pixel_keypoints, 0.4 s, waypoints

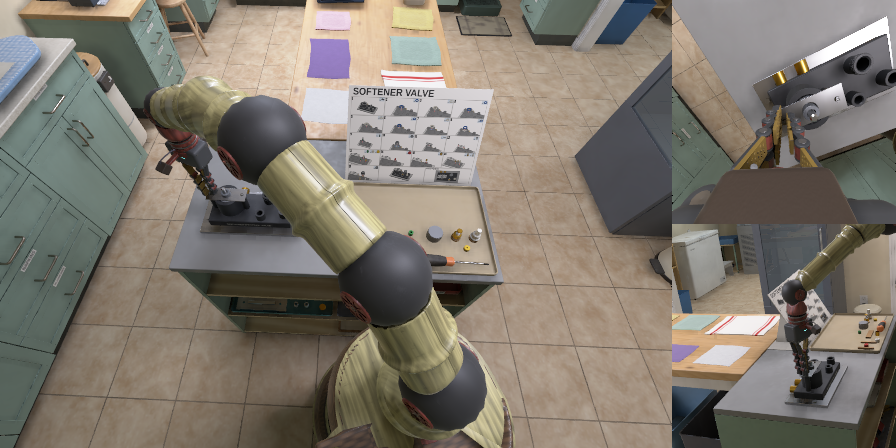R -362 -104 923, 0 52 86, 90 37 -22, 7. Camera 861, 0 -52 -86

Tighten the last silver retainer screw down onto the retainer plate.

R358402500372442499376447500
